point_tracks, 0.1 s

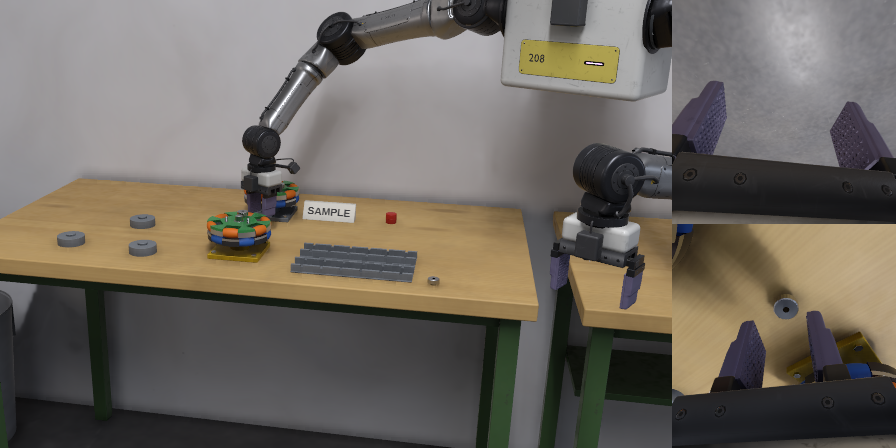R -188 -37 1995, -3 95 31, 77 22 -60, 39. L 374 93 1156, -2 95 31, 76 22 -61, 94. Base. Camera 645, 2 -95 -31
0: (260.4, 161.8, 1.958)
1: (252.1, 205.9, 2.013)
2: (269.0, 210.7, 1.978)
10: (602.3, 208.2, 1.119)
11: (630.6, 297.6, 1.121)
12: (555.4, 276.9, 1.191)
base: (0.000, 0.000, 0.000)

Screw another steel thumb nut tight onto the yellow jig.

0: (260.6, 163.8, 1.959)
1: (252.2, 207.7, 2.014)
2: (269.1, 212.6, 1.979)
